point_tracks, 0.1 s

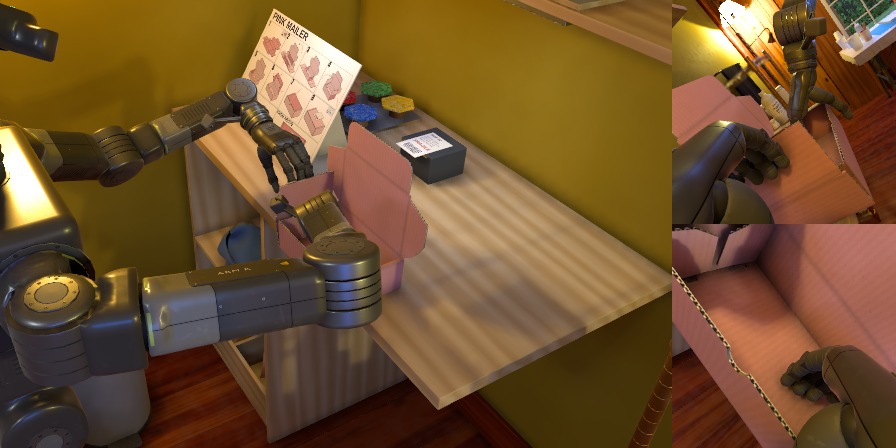R -5 114 1340, -14 86 49, 57 -34 75, 79, tips 15 -1 124, 21 94 125, 4 93 124, -13 95 122, -28 96 107. L -105 -78 1462, 27 94 19, -56 -1 83, 60, tips 15 -9 125, 21 -86 125, 4 -84 125, -12 -85 122, -27 -87 109. Base. Camera 1797, 4 -81 -58
0: (341.4, 229.2, 1.281)
1: (316.9, 293.9, 1.303)
2: (346.8, 273.0, 1.377)
3: (0.015, -0.001, 0.124)
4: (0.021, 0.094, 0.125)
5: (0.004, 0.093, 0.124)
6: (-0.013, 0.095, 0.122)
7: (-0.028, 0.096, 0.107)
10: (267.8, 129.1, 1.438)
11: (274.9, 185.9, 1.495)
12: (294.4, 184.5, 1.428)
13: (0.015, -0.009, 0.125)
14: (0.021, -0.086, 0.125)
15: (0.004, -0.084, 0.125)
16: (-0.012, -0.085, 0.122)
17: (-0.027, -0.087, 0.109)
base: (0.000, 0.000, 0.000)

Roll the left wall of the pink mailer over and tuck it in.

0: (341.7, 237.0, 1.292)
1: (313.5, 302.0, 1.304)
2: (345.8, 281.1, 1.389)
3: (0.015, 0.000, 0.124)
4: (0.022, 0.094, 0.125)
5: (0.005, 0.112, 0.125)
6: (-0.013, 0.096, 0.122)
7: (-0.028, 0.096, 0.106)
10: (279.9, 132.5, 1.413)
11: (282.9, 187.9, 1.480)
12: (302.4, 191.5, 1.413)
14: (0.021, -0.085, 0.126)
15: (0.004, -0.085, 0.125)
